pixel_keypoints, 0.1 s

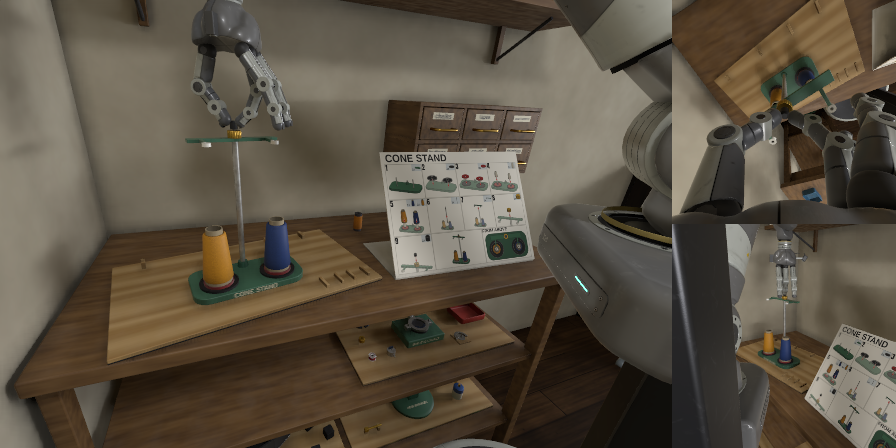R -193 -203 592, -5 92 38, 99 8 -6, 6, tips 0 -15 175, 30 95 176, 0 15 178, -30 94 176. Base. Camera 1170, 5 -92 -38

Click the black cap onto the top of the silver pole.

R391225499391334499401335500t500505498i500501500m500490496r500501500 B500500500
